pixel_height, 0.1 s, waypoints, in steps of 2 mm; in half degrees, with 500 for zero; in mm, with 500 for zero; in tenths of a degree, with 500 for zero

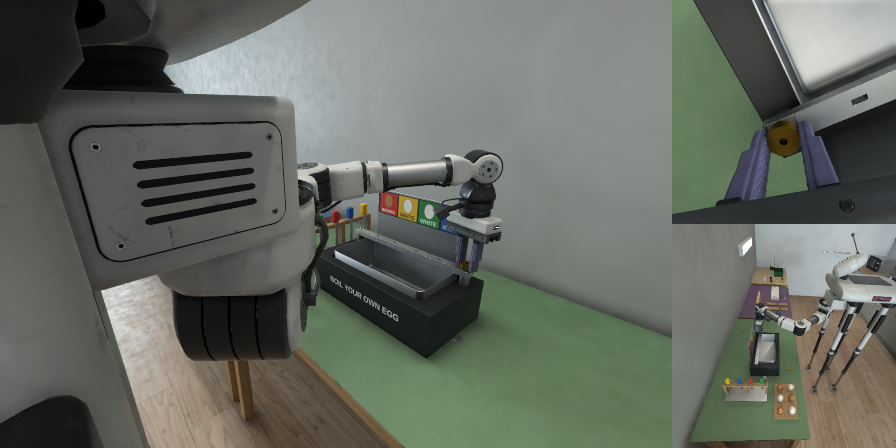R 302 332 653, 0 100 0, -46 0 89, 27. Base. Camera 1275, 0 33 94, 100 1 0

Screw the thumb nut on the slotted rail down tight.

R465262472500468500511 B500500500
